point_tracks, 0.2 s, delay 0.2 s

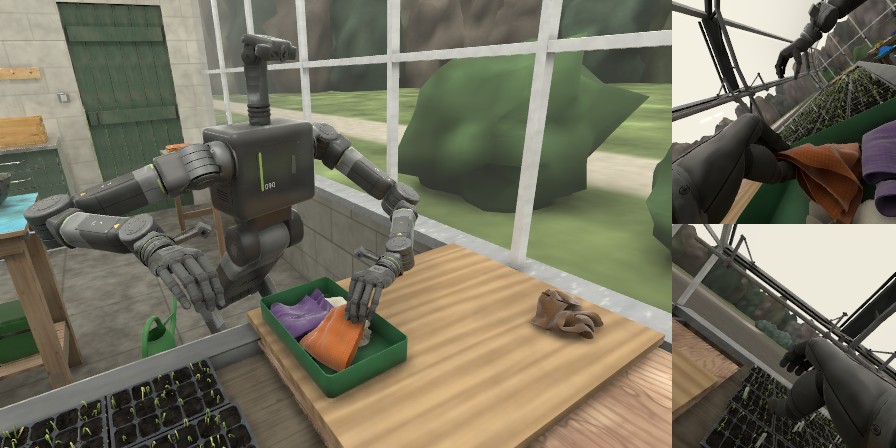R -204 134 648, 52 83 -22, 46 -49 -75, 50, tips 15 15 125, 21 79 125, 4 79 126, -12 80 122, -28 81 110. L 35 205 893, -36 89 -27, 43 42 80, 0, tips 16 -34 125, 22 -50 126, 4 -49 126, -12 -47 121, -27 -49 109. Base. Camera 1379, -4 -93 -36
0: (178.0, 243.6, 0.675)
1: (205.0, 312.4, 0.674)
2: (214.5, 298.1, 0.622)
3: (0.015, 0.015, 0.125)
4: (0.021, 0.079, 0.125)
5: (0.004, 0.079, 0.126)
6: (-0.012, 0.080, 0.122)
7: (-0.028, 0.081, 0.110)
10: (369.1, 265.4, 0.925)
11: (352.6, 315.8, 0.901)
12: (349.0, 313.7, 0.885)
13: (0.016, -0.034, 0.125)
14: (0.022, -0.050, 0.126)
15: (0.004, -0.049, 0.126)
16: (-0.012, -0.047, 0.121)
17: (-0.027, -0.049, 0.109)
base: (0.000, 0.000, 0.000)

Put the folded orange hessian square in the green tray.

0: (178.0, 243.6, 0.675)
1: (205.0, 312.4, 0.674)
2: (214.6, 298.2, 0.622)
3: (0.015, 0.014, 0.125)
5: (0.004, 0.079, 0.125)
7: (-0.027, 0.081, 0.109)
10: (374.1, 269.2, 0.915)
11: (355.6, 319.5, 0.896)
12: (351.6, 317.4, 0.880)
13: (0.016, -0.050, 0.120)
14: (0.021, -0.042, 0.123)
15: (0.005, -0.044, 0.124)
